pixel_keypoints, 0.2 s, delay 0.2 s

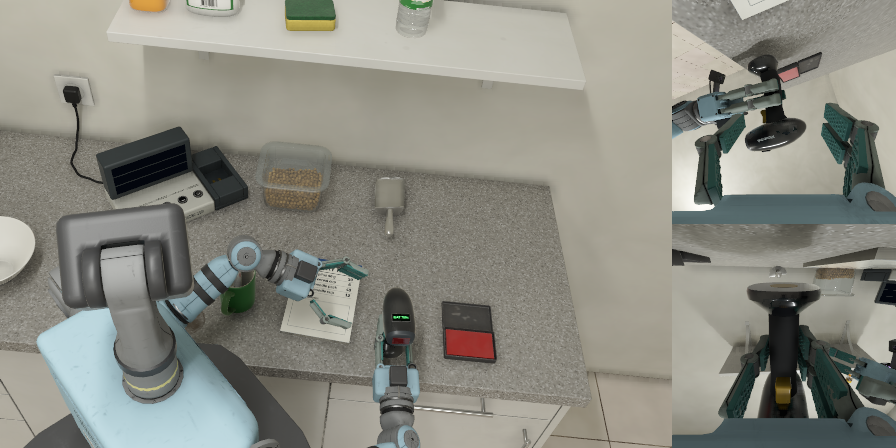R 113 207 1344, 0 -82 57, -100 -3 -5, 32. L 32 146 1318, 88 40 27, 27 -87 40, 95. Camera 1228, 7 -66 -75

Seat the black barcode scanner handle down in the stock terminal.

R585682474580601483565606485 L490514450550512463525594486
